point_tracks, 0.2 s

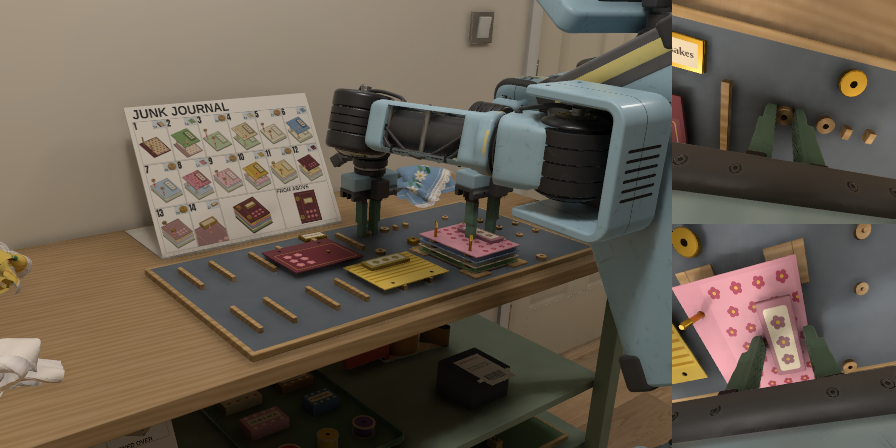R 277 11 1405, -3 95 32, 81 -17 57, 43. L 64 12 1501, -3 95 32, 81 -17 56, 18. Base. Camera 514, 3 -95 -32
0: (485.3, 167.9, 1.367)
1: (468.0, 231.6, 1.387)
2: (490.9, 225.9, 1.423)
10: (368.8, 171.9, 1.463)
11: (373.7, 227.1, 1.512)
12: (358.9, 230.3, 1.491)
base: (0.000, 0.000, 0.000)

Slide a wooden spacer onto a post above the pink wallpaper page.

0: (485.3, 166.9, 1.366)
1: (467.1, 230.9, 1.385)
2: (491.8, 224.7, 1.424)
10: (368.9, 171.1, 1.463)
11: (370.2, 227.2, 1.507)
12: (362.5, 228.8, 1.495)
